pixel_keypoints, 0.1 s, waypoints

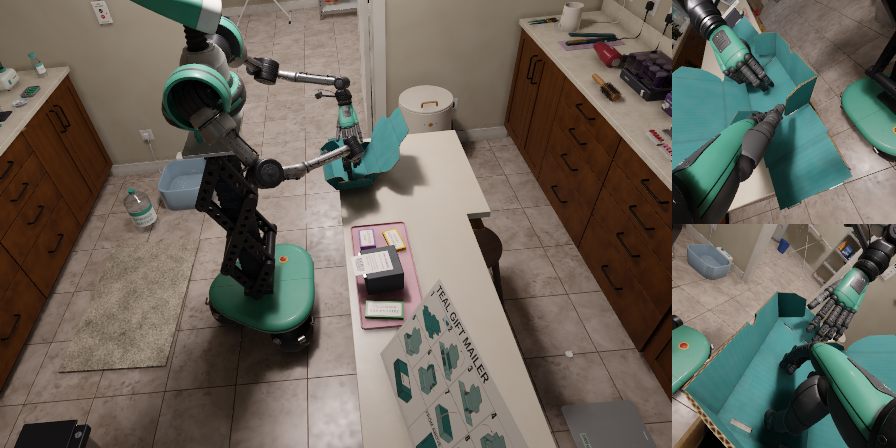R 51 -193 1819, 9 72 69, -12 -68 72, 62, tips 16 8 124, 24 86 125, 6 83 125, -10 41 65, -21 40 59. L 38 -367 1979, 5 60 80, -18 -78 60, 28, tips 56 -104 75, 27 -140 102, 5 -153 102, -18 -144 98, -40 -123 85. Base. Camera 2007, -8 -72 -68

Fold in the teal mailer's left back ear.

R510391504514437506511420501t499502500i500498500m500500500l499500499 L502323519502350520505363517t500500500i500496495m500500500r500500500l500500500 B500500500
